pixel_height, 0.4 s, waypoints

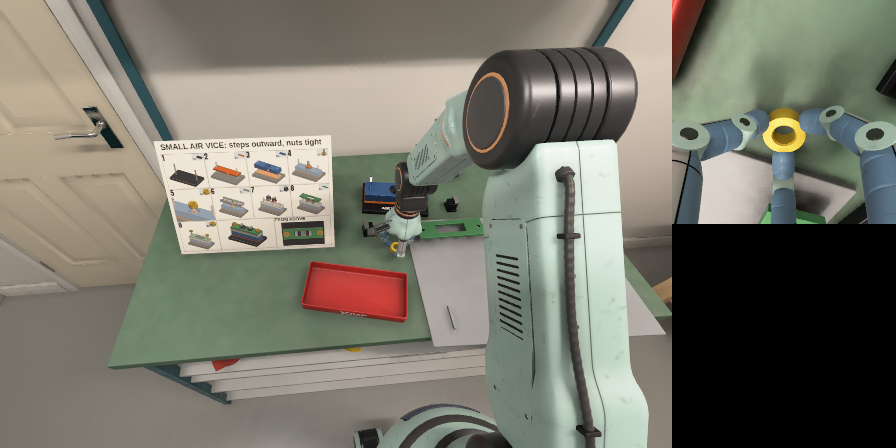R 167 682 455, 0 100 -1, 7 1 100, 27, tips 0 -21 146, 19 11 146, -19 10 146. Base. Head -5 52. Camera 700, 0 79 62, 100 0 0

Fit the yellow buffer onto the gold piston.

R399229072500500500485t500505498i493496497m508496496 B500500500
